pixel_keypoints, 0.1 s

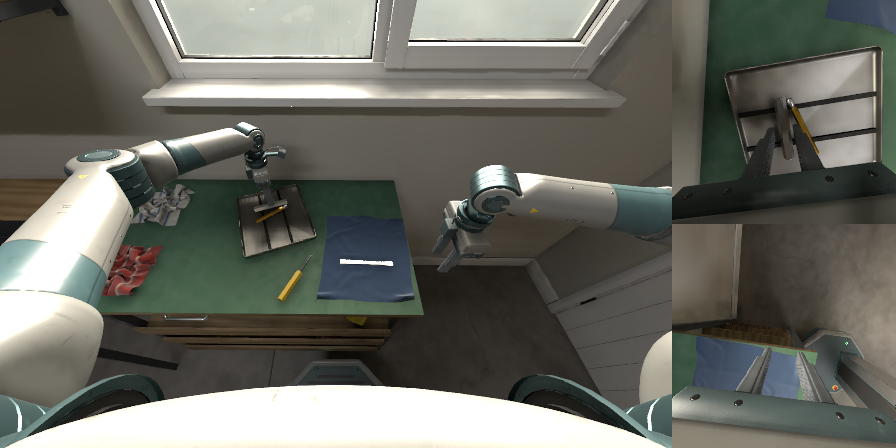R 288 96 615, 0 61 79, -1 79 -61, 46. L -256 -98 869, 0 61 79, 33 75 -58, 34. Base. Head 0 52. Camera 688, 0 -61 -79

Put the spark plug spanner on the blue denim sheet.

R622513500 L424431511434471514431460506 B500500500 E501500
